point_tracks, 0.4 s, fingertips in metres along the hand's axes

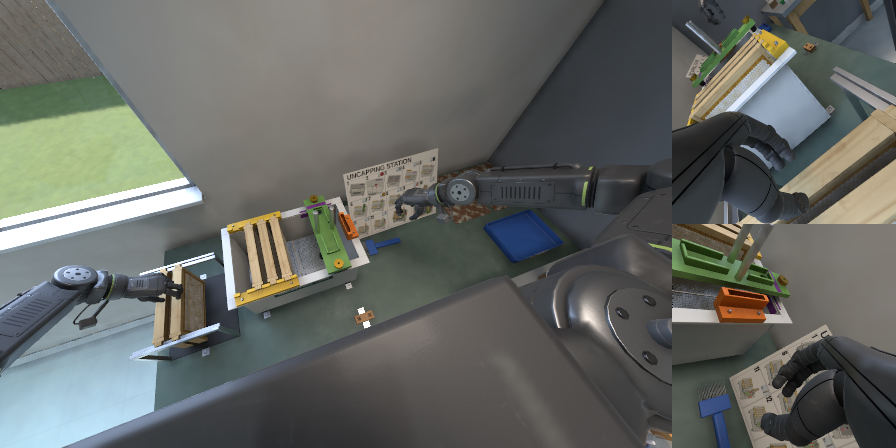R 217 -29 693, 0 54 84, -81 -49 31, 24, tips 13 21 104, 20 57 105, 5 57 105, -9 34 56, -18 33 50. L -484 213 651, 1 54 84, -94 29 -18, 31, tips 12 -18 105, 20 -61 105, 5 -61 105, -8 -34 56, -18 -32 50. Base. Head -19 57. Camera 864, 0 -54 -84
0: (417.2, 187.5, 0.592)
1: (411.6, 217.1, 0.686)
2: (398.8, 210.3, 0.700)
3 thumb: (0.013, 0.021, 0.104)
4 index: (0.020, 0.057, 0.105)
5 middle: (0.005, 0.057, 0.105)
6 ring: (-0.009, 0.034, 0.056)
7 little: (-0.018, 0.033, 0.050)
10: (137.5, 283.4, 0.550)
11: (159.1, 299.2, 0.647)
12: (177.7, 293.2, 0.656)
13 thumb: (0.012, -0.018, 0.105)
14 index: (0.020, -0.061, 0.105)
15 middle: (0.005, -0.061, 0.105)
16 ring: (-0.008, -0.034, 0.056)
17 little: (-0.018, -0.032, 0.050)
base: (0.000, 0.000, 0.000)
head: (-0.338, 0.999)

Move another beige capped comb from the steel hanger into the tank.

0: (417.3, 187.5, 0.593)
1: (411.7, 217.0, 0.687)
2: (398.9, 210.3, 0.700)
6 ring: (-0.009, 0.034, 0.055)
7 little: (-0.017, 0.033, 0.050)
10: (140.6, 284.1, 0.558)
11: (161.1, 299.8, 0.654)
12: (179.7, 293.8, 0.664)
13 thumb: (0.012, -0.017, 0.105)
14 index: (0.020, -0.060, 0.105)
16 ring: (-0.008, -0.034, 0.055)
head: (-0.336, 0.999)
